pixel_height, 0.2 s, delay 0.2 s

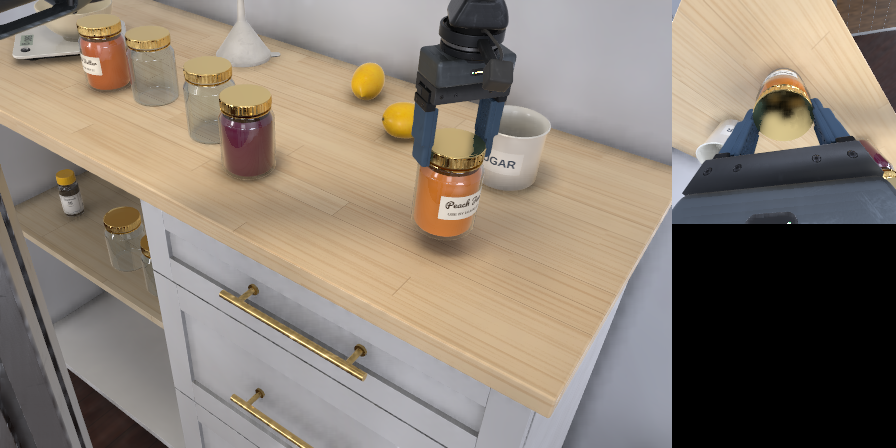R 152 387 677, -1 100 0, -94 0 -33, 71. Camera 524, 2 60 80, 100 -3 0

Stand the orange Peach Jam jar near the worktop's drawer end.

R491176138499569500490
